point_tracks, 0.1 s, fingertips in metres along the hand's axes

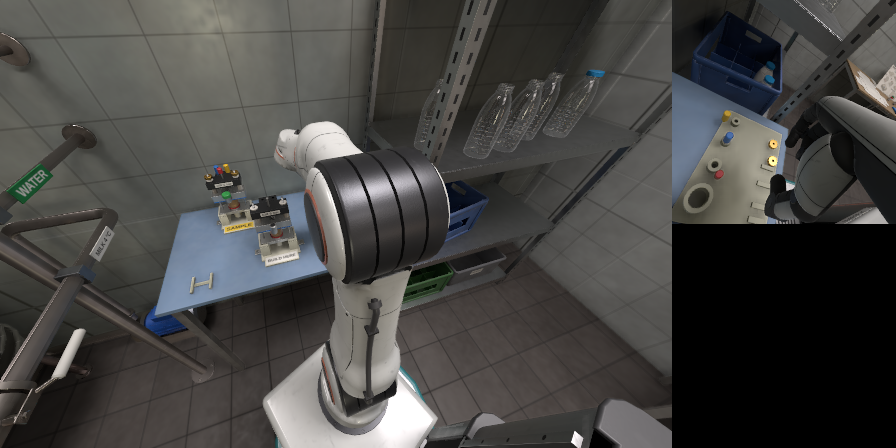R 27 -22 754, -1 71 70, 99 -8 9, 31, tips 23 30 157, 23 102 159, 9 62 105, -14 57 94, -30 55 84. Base. Camera 1461, 0 -71 -70
0: (344.2, 187.1, 0.670)
1: (335.4, 217.0, 0.752)
2: (350.3, 215.9, 0.757)
3 thumb: (0.023, 0.030, 0.157)
4 index: (0.023, 0.102, 0.159)
5 middle: (0.009, 0.062, 0.105)
6 ring: (-0.014, 0.057, 0.094)
7 little: (-0.030, 0.055, 0.084)
base: (0.000, 0.000, 0.000)

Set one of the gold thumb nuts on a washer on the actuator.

0: (357.9, 196.9, 0.694)
1: (348.2, 224.0, 0.779)
2: (362.7, 224.6, 0.777)
